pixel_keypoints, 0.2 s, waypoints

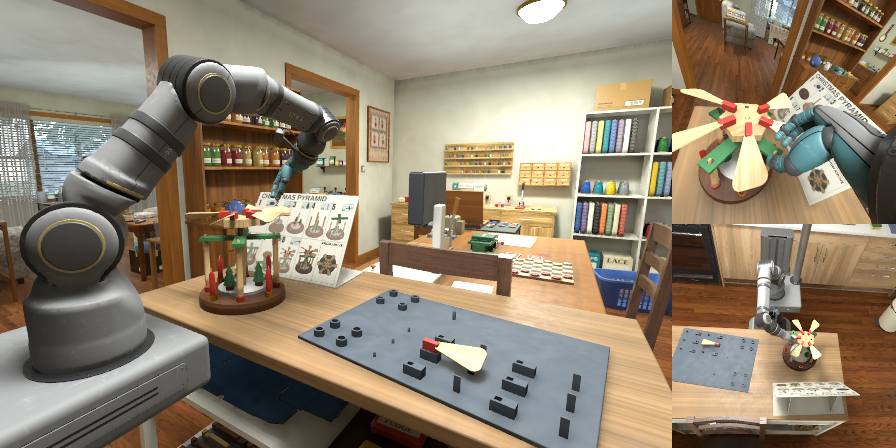R -149 -72 865, -40 92 1, -31 -14 94, 22, tips 13 22 104, 20 57 105, 5 57 105. Base. Camera 1190, 0 -99 -16

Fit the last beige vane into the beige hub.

R479404443459473455458471450t500500500i500499500m500500500
